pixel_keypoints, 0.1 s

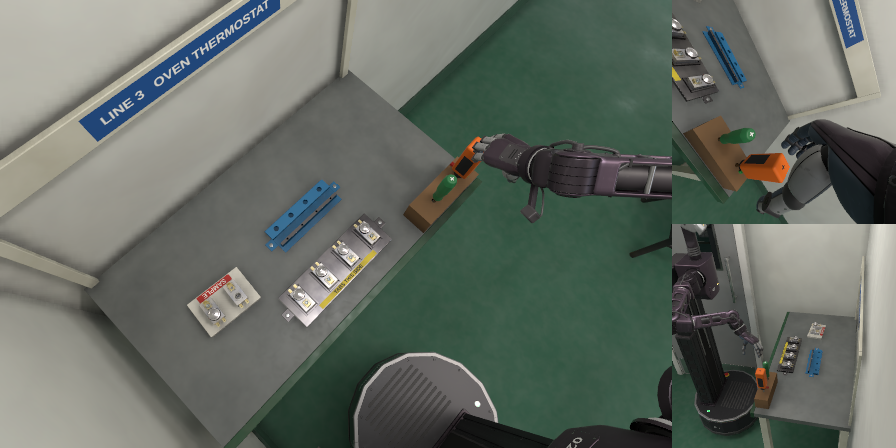R 311 -110 825, 22 7 97, -79 -58 22, 64, tips 13 1 105, 17 78 106, 3 77 105, -11 78 102, -23 79 90. Base. Camera 1824, 6 -32 -95

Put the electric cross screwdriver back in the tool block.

R667394501675434500636397502t500500500i500500500m500500500r500500500l500500500 B500500500
